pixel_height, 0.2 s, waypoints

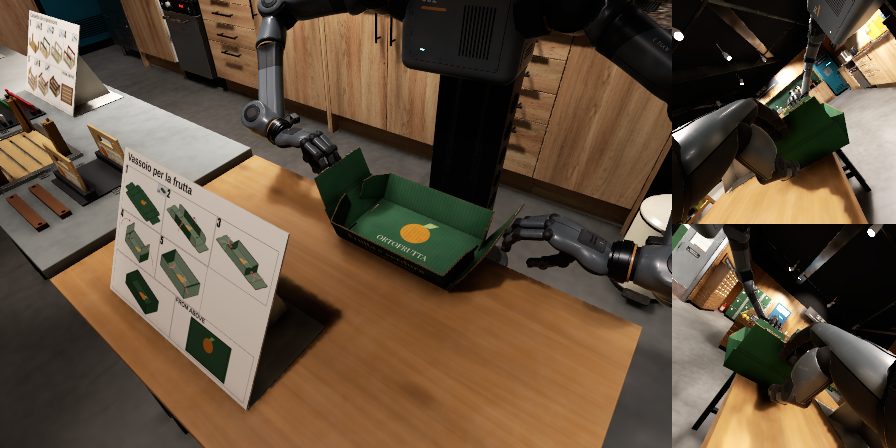R -56 547 821, 50 75 -44, 55 -66 -51, 41, tips 17 18 123, 26 75 124, 6 76 124, -15 76 121. L 299 545 527, -54 75 39, 60 67 -44, 42, tips 17 -17 123, 26 -76 125, 6 -76 124, -15 -76 121. Base. Camera 642, -4 66 75, 100 7 0

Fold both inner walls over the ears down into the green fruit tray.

R340167111497500498501t500500500i500500500m500501500r500501500 L503233111502500502501t500499500i500500500m500500501r500500500 B500500500
